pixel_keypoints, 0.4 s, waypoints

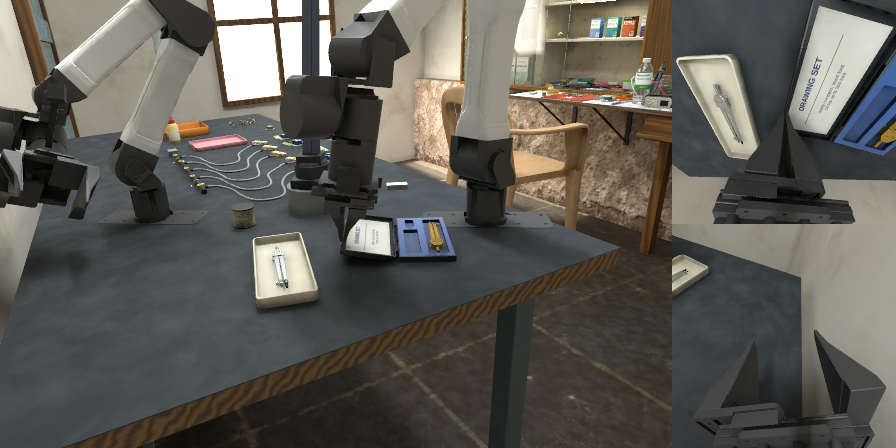R -382 -40 643, 36 71 -60, -75 -17 -64, 75. L 11 14 679, -11 94 32, 99 13 -4, 2. Camera 298, -7 -93 -37

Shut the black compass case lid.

L545376490517497491506490488
